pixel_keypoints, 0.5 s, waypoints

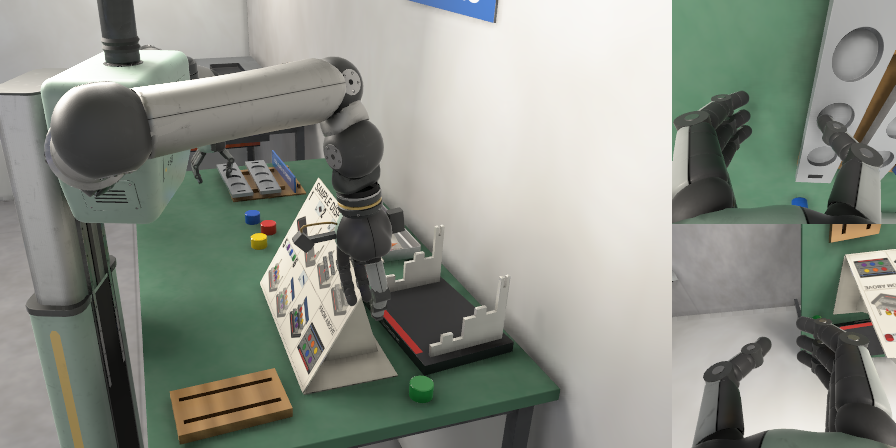R 51 108 907, 12 88 46, -28 -41 87, 29, tips 0 -24 145, 23 23 147, 0 22 147, -23 22 147. L -405 -163 2091, -1 90 43, 95 -13 29, 79, tips 0 50 145, 23 -47 146, 0 -47 147, -23 -47 147. Base. Camera 1617, 1 -90 -43

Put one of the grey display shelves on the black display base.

R526502500540625498528597502t500500500i500500500m500500500r500500500 L382368501397417500371422501t500499500i500500500m500500500r500500500 B500500500
